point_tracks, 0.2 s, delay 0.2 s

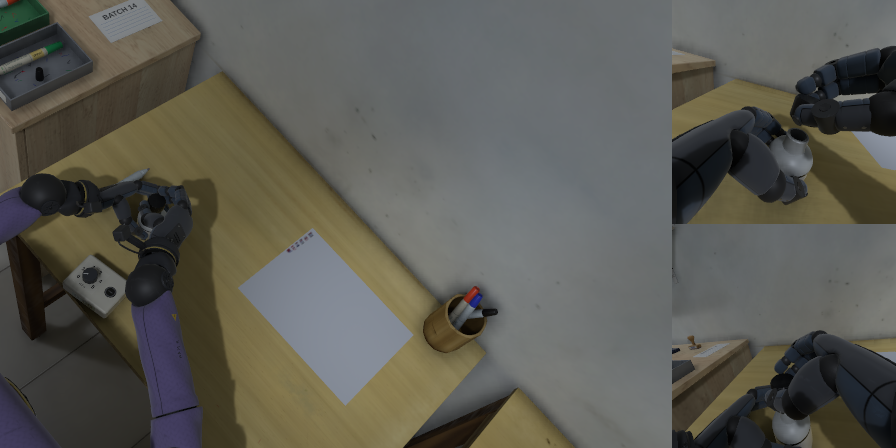R -316 -39 1239, -57 -43 70, 79 -51 34, 23, tips 20 21 105, 26 60 106, 7 60 106. L -343 -9 1307, 53 65 54, -38 75 -54, 47, tips 16 -7 106, 26 -70 106, 7 -70 106. Camera 1231, 32 -44 -84
0: (184.1, 230.2, 1.155)
1: (144.6, 206.8, 1.232)
2: (166.1, 194.7, 1.246)
3: (0.020, 0.021, 0.105)
4: (0.026, 0.060, 0.106)
5: (0.007, 0.060, 0.106)
10: (104.6, 173.6, 1.242)
11: (140.6, 232.0, 1.289)
12: (159.6, 204.9, 1.325)
13: (0.016, -0.007, 0.106)
14: (0.026, -0.070, 0.106)
15: (0.007, -0.070, 0.106)

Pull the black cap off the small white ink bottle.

0: (201.2, 250.3, 1.161)
1: (167.1, 222.6, 1.244)
2: (181.3, 215.2, 1.253)
3: (0.016, 0.042, 0.099)
4: (0.026, 0.046, 0.101)
5: (0.007, 0.052, 0.104)
10: (104.7, 173.6, 1.242)
11: (142.8, 229.0, 1.293)
12: (157.7, 207.7, 1.321)
13: (0.016, -0.030, 0.103)
14: (0.026, -0.053, 0.102)
15: (0.007, -0.061, 0.105)
